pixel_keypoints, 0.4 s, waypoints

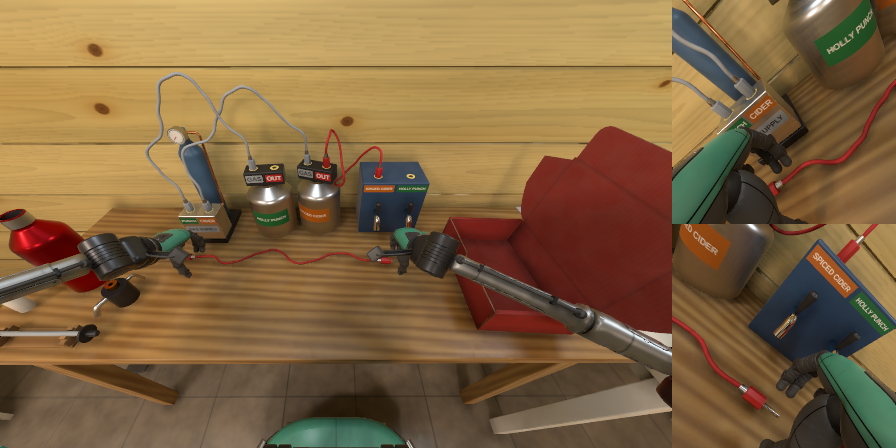R 167 90 600, 5 61 79, 0 -79 62, 54, tips 15 8 124, 24 77 125, 6 77 125, -10 40 66, -21 39 60. L -382 93 603, -3 61 79, 0 79 -61, 59, tips 15 -3 125, 24 -78 125, 7 -78 126, -10 -40 66, -21 -39 59. Base. Head 0 38. Camera 524, 0 -72 -69

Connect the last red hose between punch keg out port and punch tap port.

R547490506553554477550526483t500507500i500500500m500500500r500500500l500501500 L334494509339558484352528485t500487499i500500500m500500500r500500500l500500500 B500500500 E500500
